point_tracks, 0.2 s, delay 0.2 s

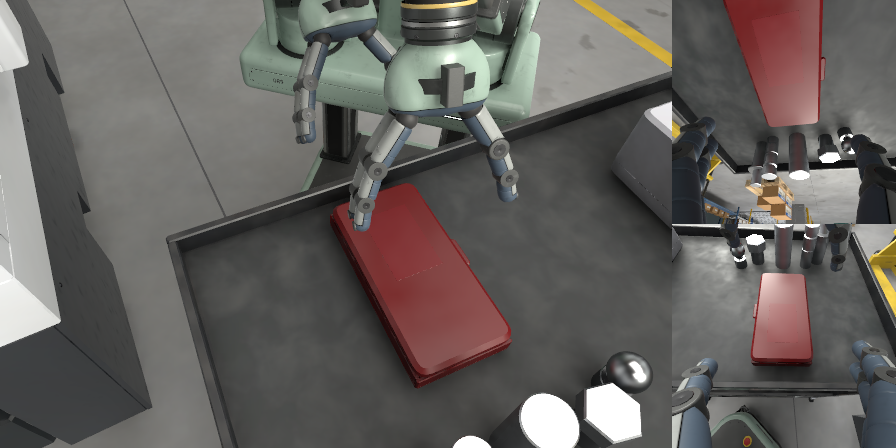R 31 -129 579, 26 94 20, -90 31 -30, 126, tips 0 -75 146, 12 74 147, -12 74 147. L 94 -24 475, 8 86 50, 98 -15 11, 126, tips 0 75 145, 12 -74 147, -12 -74 147. Camera 1423, -1 -59 -81
0: (334.3, 6.7, 0.555)
1: (414.4, 97.8, 0.601)
2: (303.7, 128.6, 0.557)
3: (0.000, -0.075, 0.146)
4: (0.012, 0.074, 0.147)
5: (-0.012, 0.074, 0.147)
10: (436.0, 70.9, 0.415)
11: (504.8, 186.8, 0.484)
12: (358.7, 209.3, 0.467)
13: (0.000, 0.075, 0.145)
14: (0.012, -0.074, 0.147)
15: (-0.012, -0.074, 0.147)

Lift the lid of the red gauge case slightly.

0: (334.1, 38.8, 0.588)
1: (409.9, 122.8, 0.634)
2: (305.1, 153.8, 0.590)
10: (429.2, 108.4, 0.448)
11: (494.5, 212.0, 0.516)
12: (357.7, 233.9, 0.500)
